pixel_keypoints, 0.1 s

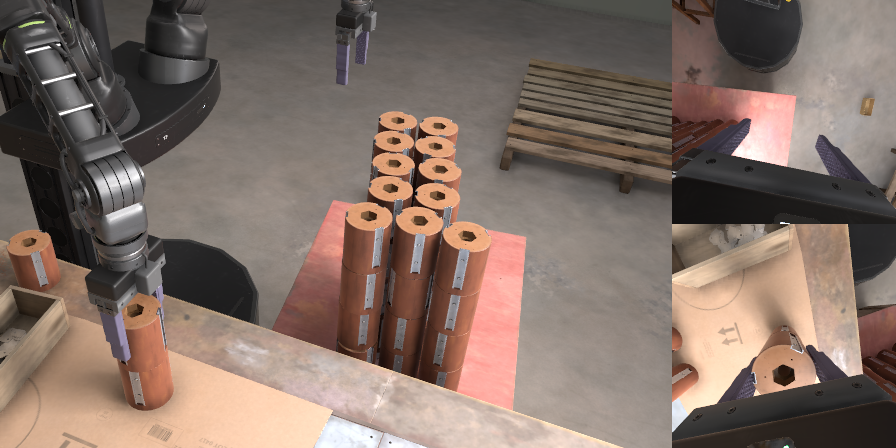R -290 157 1006, -4 79 61, 37 -55 74, 74. L 36 -358 1578, -4 79 61, 37 -56 74, 110. Camera 1101, 4 -79 -61

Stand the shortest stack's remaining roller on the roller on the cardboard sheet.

R292569503280699495325622509 L518192500524251500504284500
